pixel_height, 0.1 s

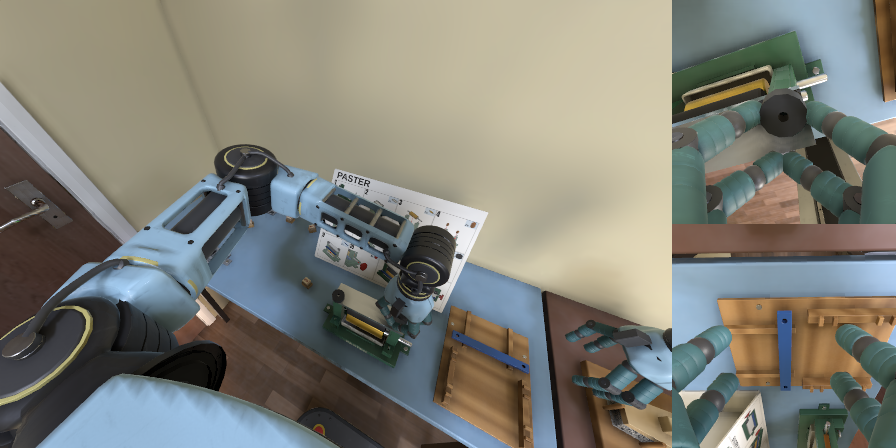R 475 495 118, -21 97 12, -48 0 -88, 66, tips 19 -41 131, 19 41 131, -19 41 131, -19 -41 131. L 134 489 202, 0 100 0, 69 0 -73, 23, tips 19 19 131, 19 -20 131, -19 -6 126, -19 5 127. Base. Camera 636, 0 71 70, 100 0 0

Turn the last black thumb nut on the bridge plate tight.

R586362141500500500501t500500500i500500500m500500500r500500500 L394312148500580500485t500484494i500523490m500509496r500491495
